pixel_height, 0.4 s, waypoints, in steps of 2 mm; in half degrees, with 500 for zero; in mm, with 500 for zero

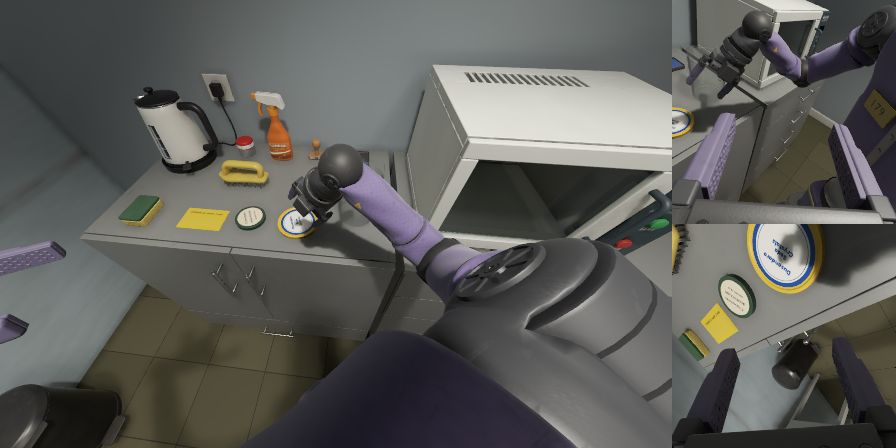R -65 347 326, -40 85 34, 65 53 -55, 68. L -249 170 74, 89 7 45, 45 -15 -88, 68. Camera 1359, 0 77 63, 100 0 0

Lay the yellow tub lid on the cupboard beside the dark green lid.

R303208506500500500500 L020286595500500500500
